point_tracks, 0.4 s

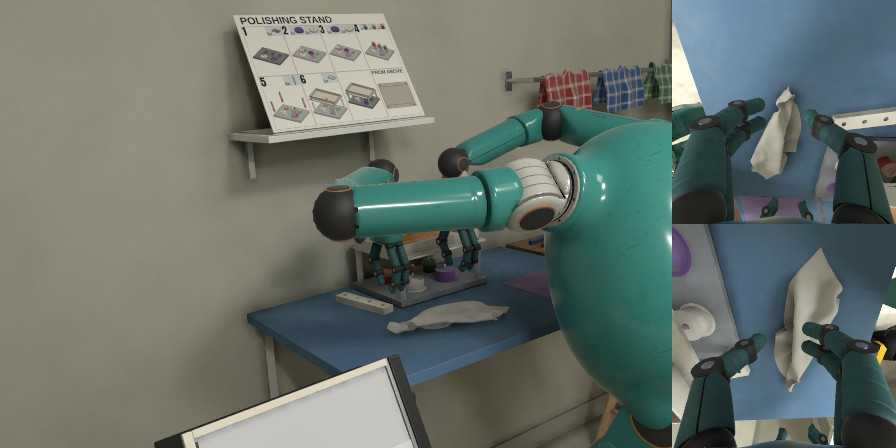R 287 89 1552, 8 98 21, 53 14 -84, 40, tips 0 -29 146, 12 28 147, -12 28 147. L 115 126 1430, 9 97 21, -51 -14 85, 41, tips 0 30 146, 12 -29 147, -12 -28 146. Base. Camera 558, -7 -97 -21
0: (454.4, 211.1, 1.527)
1: (447.9, 258.5, 1.576)
2: (465.1, 263.2, 1.527)
3: (0.000, -0.029, 0.146)
4: (0.012, 0.028, 0.147)
5: (-0.012, 0.028, 0.147)
10: (383.9, 227.5, 1.405)
11: (379.8, 278.1, 1.456)
12: (396.0, 284.0, 1.404)
13: (0.000, 0.030, 0.146)
14: (0.012, -0.029, 0.147)
15: (-0.012, -0.028, 0.146)
base: (0.000, 0.000, 0.000)

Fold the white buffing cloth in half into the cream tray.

0: (454.3, 211.2, 1.527)
1: (447.8, 258.6, 1.577)
2: (465.0, 263.2, 1.527)
5: (-0.012, 0.027, 0.147)
10: (384.7, 229.9, 1.408)
11: (380.6, 280.4, 1.459)
12: (396.9, 286.3, 1.407)
15: (-0.012, -0.029, 0.146)
